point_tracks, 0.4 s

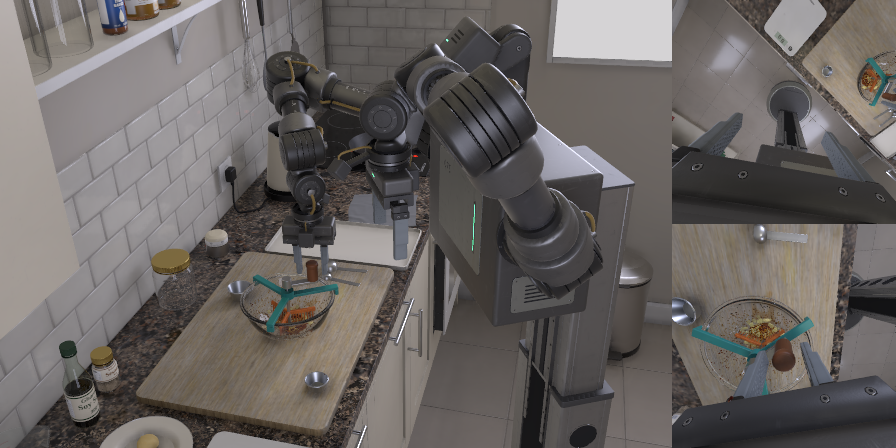R -53 98 1690, 5 88 48, 99 2 -14, 46. L 86 15 1211, 5 88 48, -21 -46 86, 110. Base. Camera 1063, -5 -88 -48
0: (307.5, 219.5, 1.633)
1: (296.7, 266.2, 1.695)
2: (325.6, 267.1, 1.686)
10: (387.6, 163.8, 1.153)
11: (378.1, 213.8, 1.267)
12: (400.2, 252.3, 1.155)
base: (0.000, 0.000, 0.000)

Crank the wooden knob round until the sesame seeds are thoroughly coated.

0: (307.4, 219.4, 1.634)
1: (305.3, 266.4, 1.693)
2: (316.7, 266.7, 1.689)
10: (387.4, 163.6, 1.154)
11: (378.0, 213.7, 1.268)
12: (400.0, 252.1, 1.156)
